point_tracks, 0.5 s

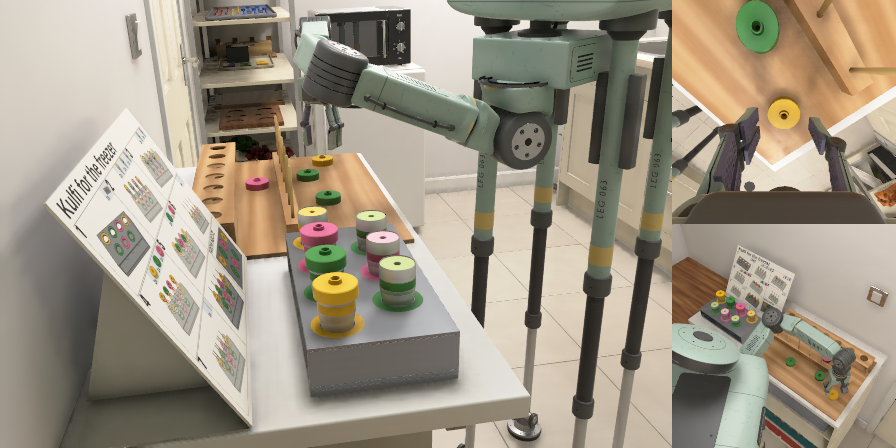R -35 -200 1484, 5 93 37, -85 -16 50, 63. Base. Camera 1296, -4 -93 -37
0: (317.5, 87.9, 1.439)
1: (335.2, 140.4, 1.463)
2: (305.7, 137.2, 1.504)
base: (0.000, 0.000, 0.000)

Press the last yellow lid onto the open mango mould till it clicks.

0: (317.9, 93.9, 1.444)
1: (335.6, 146.1, 1.468)
2: (306.2, 142.7, 1.510)
